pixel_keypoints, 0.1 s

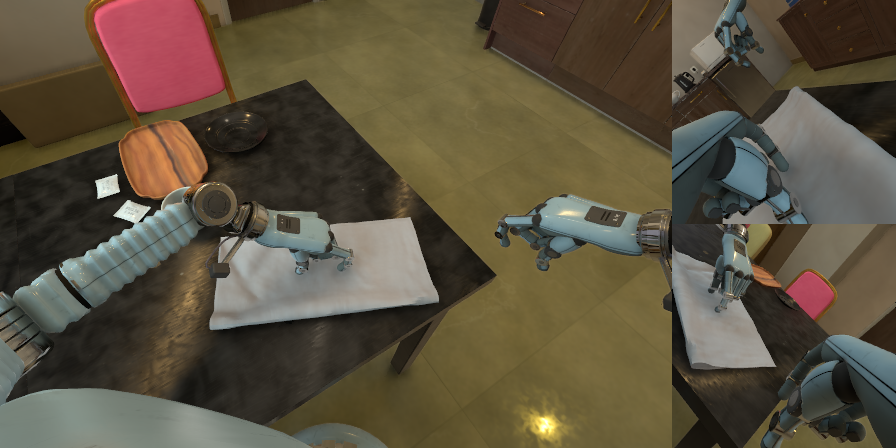R 317 46 577, 0 59 81, -74 -54 40, 23, tips 17 56 128, 16 122 128, 6 69 81, -9 63 71, -21 61 62. L -30 83 667, 0 59 81, -100 6 -4, 33, tips 17 -49 128, 17 -129 128, 7 -69 82, -9 -63 72, -21 -61 63. Head 14 54. Camera 1368, 0 -59 -81

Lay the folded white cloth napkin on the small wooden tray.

R725472500698550502676530498t499501500i500500500m500499500r500500500l501500500 L481513510469567509498563509t500500500i500500500m501501499r500500500l500500499 E500500
